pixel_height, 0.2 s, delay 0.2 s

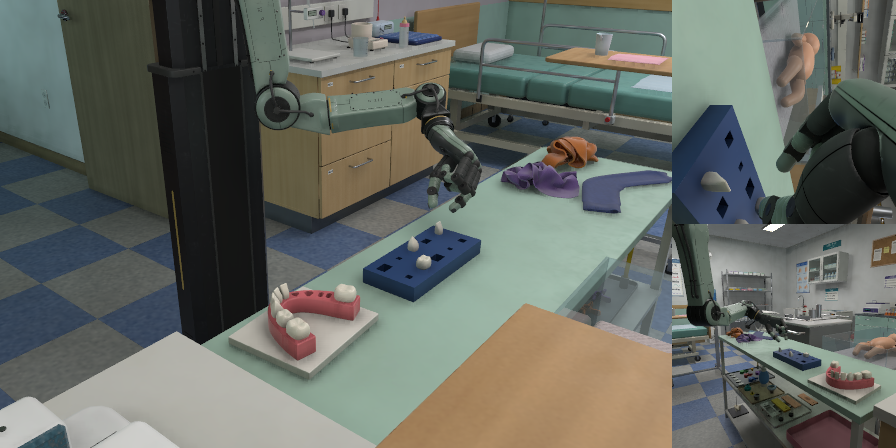R 225 500 1212, -40 68 -61, 78 -9 -62, 15, tips 19 32 149, 20 80 150, 8 53 89, -13 49 79. Camera 605, 0 41 91, 100 0 0

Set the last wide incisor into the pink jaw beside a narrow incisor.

R441204093500501506501i500500500m500500500r500500500
